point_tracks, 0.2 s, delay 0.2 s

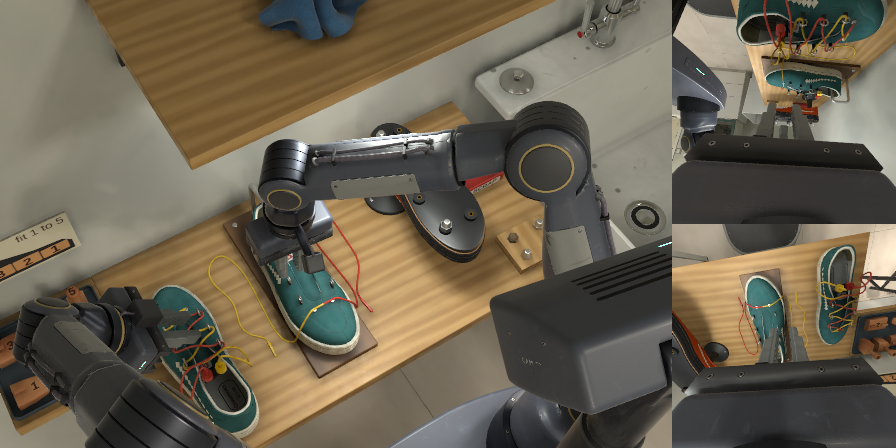R -67 60 1247, -3 54 84, -89 37 -28, 15. L -211 145 1196, 60 6 80, -52 -73 45, 22. Base. Camera 2135, 1 -53 -85
0: (288.3, 219.4, 1.146)
1: (300.2, 259.6, 1.252)
2: (278.3, 269.0, 1.242)
10: (115.2, 329.5, 1.101)
11: (177.6, 314.7, 1.206)
12: (190.9, 338.5, 1.187)
base: (0.000, 0.000, 0.000)

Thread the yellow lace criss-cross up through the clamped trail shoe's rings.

0: (280.6, 233.0, 1.171)
1: (292.8, 271.2, 1.277)
2: (271.3, 280.5, 1.267)
10: (115.3, 329.8, 1.100)
11: (177.7, 314.9, 1.205)
12: (191.0, 338.7, 1.186)
